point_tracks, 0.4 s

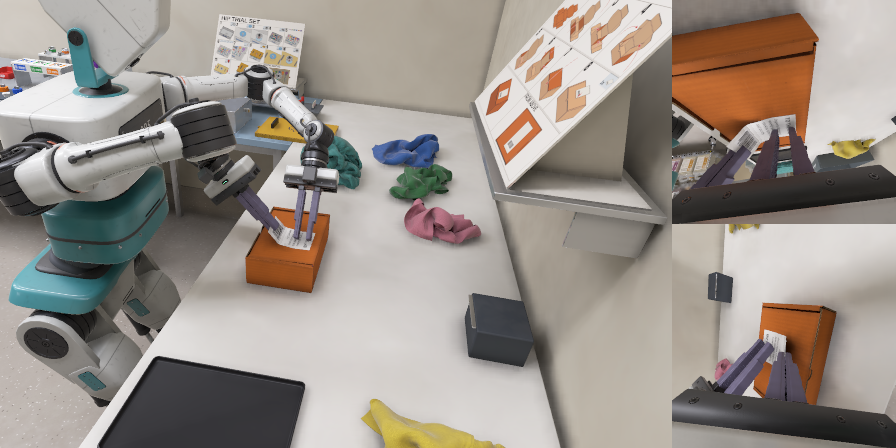R -153 3 1087, 60 72 33, -78 46 42, 0. L -79 25 1089, -14 97 -21, 99 12 -10, 18. Base. Camera 695, 8 -85 -53
0: (237.4, 186.5, 1.048)
1: (274.2, 222.1, 1.083)
2: (268.2, 226.0, 1.092)
10: (309.5, 186.1, 1.115)
11: (309.8, 234.6, 1.087)
12: (294.2, 232.6, 1.091)
base: (0.000, 0.000, 0.000)

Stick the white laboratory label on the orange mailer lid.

0: (230.3, 185.2, 1.050)
1: (269.8, 219.3, 1.082)
2: (259.0, 226.2, 1.097)
10: (309.7, 188.2, 1.119)
11: (310.0, 236.5, 1.092)
12: (294.6, 234.6, 1.095)
